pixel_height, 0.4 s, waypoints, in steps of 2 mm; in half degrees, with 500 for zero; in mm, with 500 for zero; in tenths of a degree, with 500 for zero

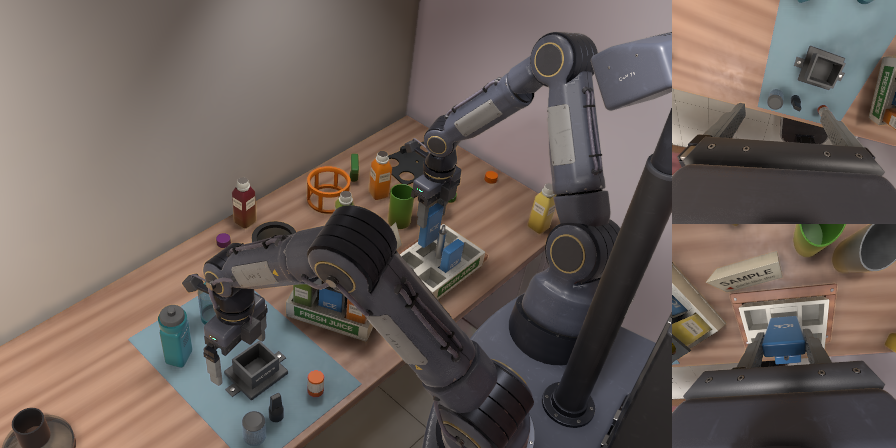R 259 1180 1292, 0 100 0, 72 0 69, 54. L -135 1130 852, 0 100 0, 57 0 82, 110. Base. Camera 2092, 2 68 73, 100 -4 0

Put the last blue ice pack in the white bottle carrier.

R430223443500499500497 L237355481
